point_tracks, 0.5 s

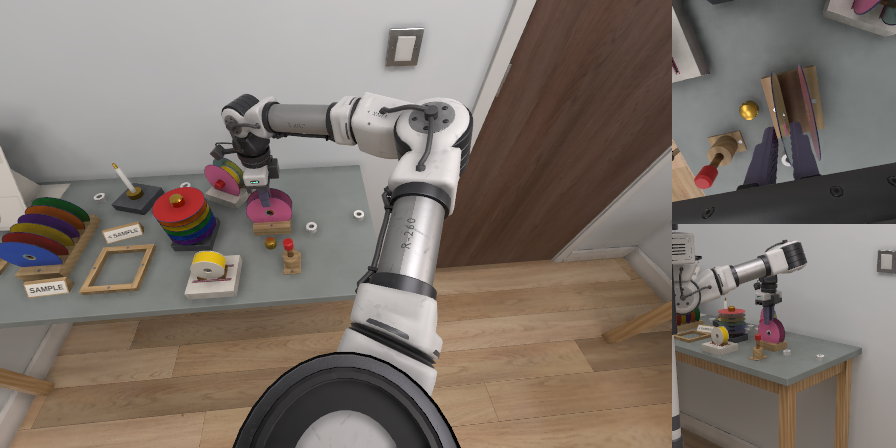R -177 -63 713, 0 64 77, -9 -76 64, 15. Base. Camera 618, 0 -65 -76
0: (255.1, 159.4, 0.621)
1: (264.7, 203.1, 0.701)
2: (265.7, 193.3, 0.724)
base: (0.000, 0.000, 0.000)

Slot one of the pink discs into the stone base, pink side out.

0: (253.6, 153.8, 0.610)
1: (263.7, 196.7, 0.695)
2: (264.3, 191.0, 0.708)
